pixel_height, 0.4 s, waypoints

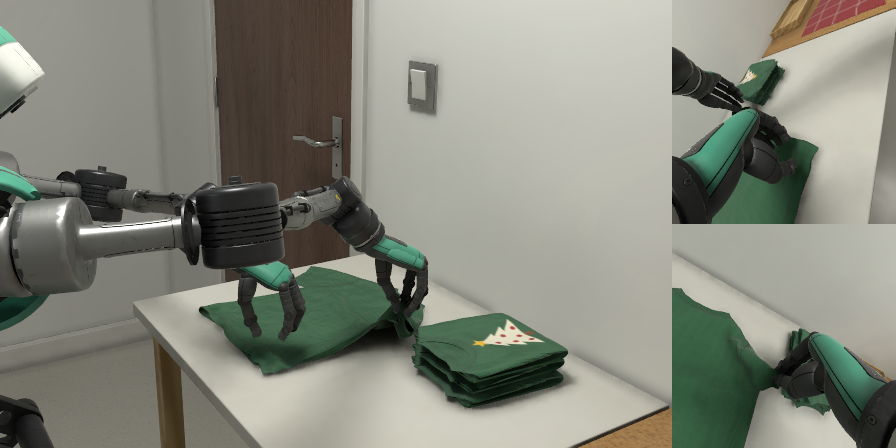R 113 517 1184, 7 100 -2, 96 -6 26, 0, tips 15 40 124, 21 51 126, 4 49 125, -13 47 122, -27 49 109. L -101 531 1115, 4 100 -2, -98 4 20, 28, tips 15 -25 124, 21 -69 125, 4 -69 125, -12 -68 122, -28 -71 109. Base. Camera 593, 0 30 95, 100 -1 0

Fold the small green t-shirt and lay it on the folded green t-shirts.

R401303077t505533482i498479490m501491494r500500500l499500500 L265327064501517501500t500501500i500500500m500499500r500500500l500500500 B500500500
